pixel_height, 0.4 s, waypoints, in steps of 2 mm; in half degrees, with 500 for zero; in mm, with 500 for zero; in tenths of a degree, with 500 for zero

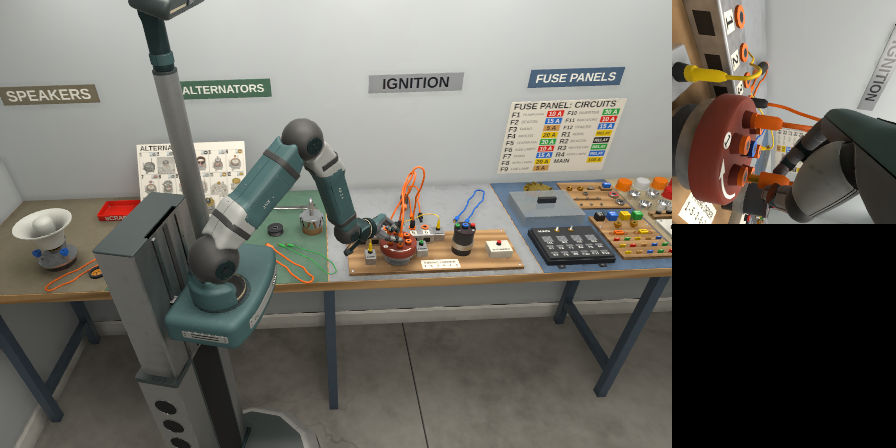R 187 897 1184, 82 58 2, 11 -20 97, 2, tips 16 34 123, 16 58 124, 7 44 63. Base. Camera 1895, -1 58 81, 100 2 0

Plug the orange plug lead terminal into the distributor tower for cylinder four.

R398236496500500500498t504530486i506472486m500500500 B500500500
